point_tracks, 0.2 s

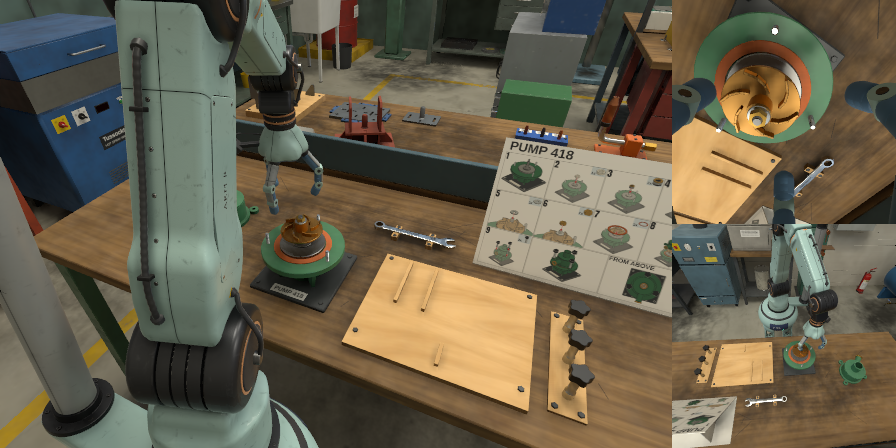R -100 -68 827, 2 79 61, 37 -58 73, 98, tips 0 -61 147, 48 28 147, -47 27 147. Base. Camera 653, -2 -79 -61
0: (281.2, 138.1, 0.753)
1: (273.9, 206.1, 0.784)
2: (299.6, 176.9, 0.870)
3: (0.000, -0.061, 0.147)
4: (0.048, 0.028, 0.147)
5: (-0.047, 0.027, 0.147)
base: (0.000, 0.000, 0.000)

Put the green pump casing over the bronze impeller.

0: (265.2, 133.4, 0.786)
1: (261.3, 196.8, 0.822)
2: (282.0, 173.3, 0.896)
3: (0.000, -0.053, 0.147)
4: (0.039, 0.023, 0.147)
5: (-0.038, 0.022, 0.147)
